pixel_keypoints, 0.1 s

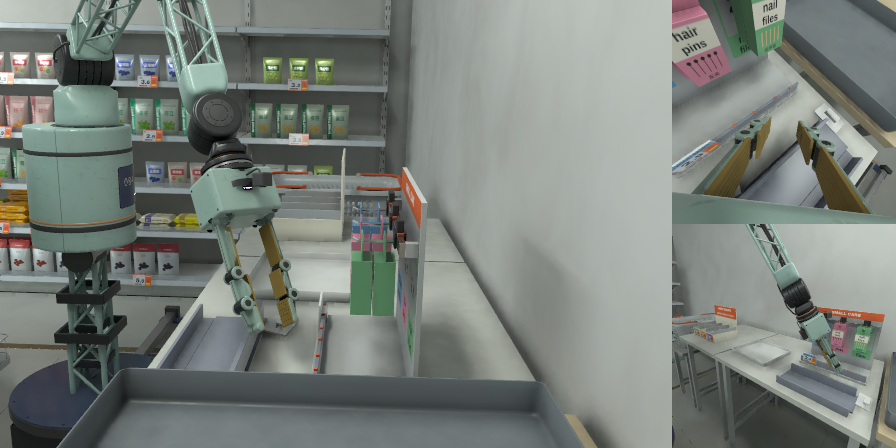R -104 143 1008, 31 92 -23, -76 9 -65, 52. Base. Camera 458, 2 -97 -22

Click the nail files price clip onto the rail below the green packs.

R412537475446643460403651469 B500500500
